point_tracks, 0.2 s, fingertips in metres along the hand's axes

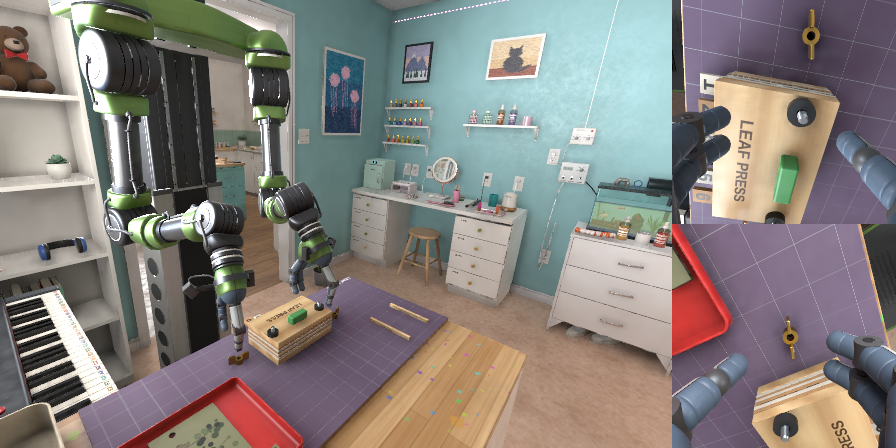R -211 226 662, -4 95 30, -49 -27 83, 56, tips 0 -35 146, 12 39 147, -12 37 147. L -57 173 799, -7 96 29, 81 22 -55, 78, tips 0 48 146, 12 -46 147, -12 -47 147. Base. Camera 1370, 4 -95 -30
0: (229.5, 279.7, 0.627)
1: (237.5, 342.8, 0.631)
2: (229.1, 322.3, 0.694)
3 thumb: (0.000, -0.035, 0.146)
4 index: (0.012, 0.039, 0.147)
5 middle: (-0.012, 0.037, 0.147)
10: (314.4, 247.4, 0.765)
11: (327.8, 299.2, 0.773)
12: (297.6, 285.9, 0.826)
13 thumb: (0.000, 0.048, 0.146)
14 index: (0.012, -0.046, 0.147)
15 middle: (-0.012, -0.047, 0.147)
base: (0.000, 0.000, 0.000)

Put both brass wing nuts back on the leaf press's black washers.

0: (231.5, 283.4, 0.633)
1: (238.8, 344.4, 0.641)
2: (231.2, 326.7, 0.695)
3 thumb: (0.000, -0.030, 0.146)
4 index: (0.012, 0.033, 0.147)
5 middle: (-0.012, 0.032, 0.147)
10: (330.0, 243.9, 0.793)
11: (341.1, 291.6, 0.810)
12: (315.6, 283.2, 0.846)
13 thumb: (0.000, 0.036, 0.146)
14 index: (0.012, -0.034, 0.147)
15 middle: (-0.012, -0.035, 0.147)
